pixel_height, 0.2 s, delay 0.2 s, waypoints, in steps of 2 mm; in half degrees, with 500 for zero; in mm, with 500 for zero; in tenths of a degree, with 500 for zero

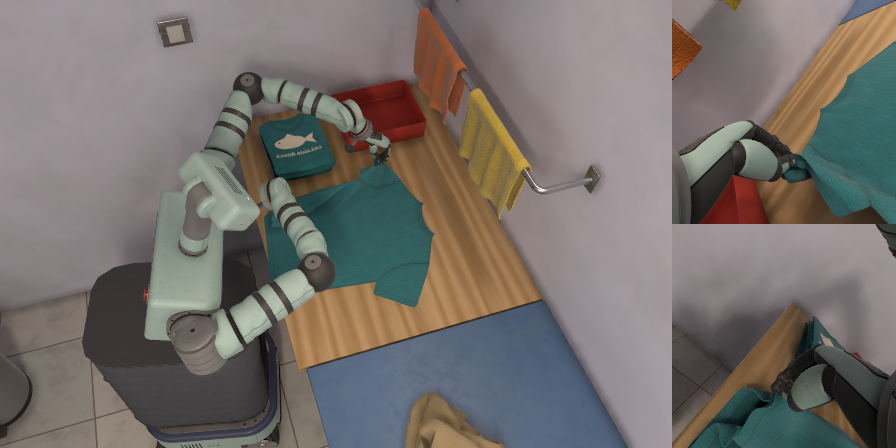R -194 1413 1059, 0 100 0, -19 0 98, 0, tips 11 44 99, 18 41 103, 4 50 105. L 125 1358 1193, 0 100 0, -100 0 -8, 0, tips 18 -44 101, 18 -51 107, 4 -35 99. Base. Camera 2265, 0 82 57, 100 0 0

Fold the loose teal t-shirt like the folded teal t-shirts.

R271203432500500500500t508525482i498482489m500483492 L378158454t501471477i497532482m500502498 B500500500
